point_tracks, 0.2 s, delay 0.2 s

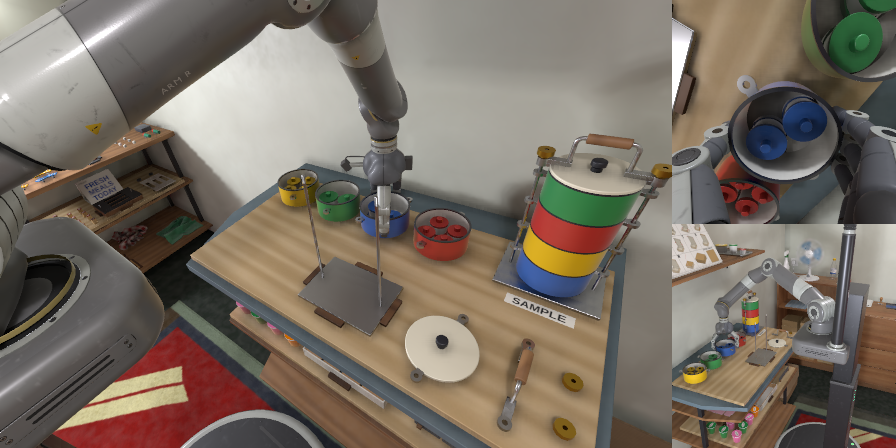R 128 -37 836, 11 78 62, 15 -63 76, 123, tips 0 -73 176, 30 67 178, 0 73 178, -30 66 178. Base. Camera 582, -11 -78 -62
0: (383.3, 168.5, 0.761)
1: (383.1, 226.4, 0.781)
2: (384.7, 193.6, 0.890)
3: (0.000, -0.073, 0.176)
4: (0.030, 0.067, 0.178)
5: (0.000, 0.073, 0.178)
6: (-0.030, 0.066, 0.178)
base: (0.000, 0.000, 0.000)

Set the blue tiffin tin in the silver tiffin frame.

0: (377.0, 154.6, 0.663)
1: (365.0, 217.4, 0.698)
2: (390.0, 187.8, 0.778)
3: (0.000, -0.052, 0.178)
4: (0.030, 0.055, 0.179)
5: (0.000, 0.056, 0.179)
6: (-0.030, 0.056, 0.179)
base: (0.000, 0.000, -0.001)
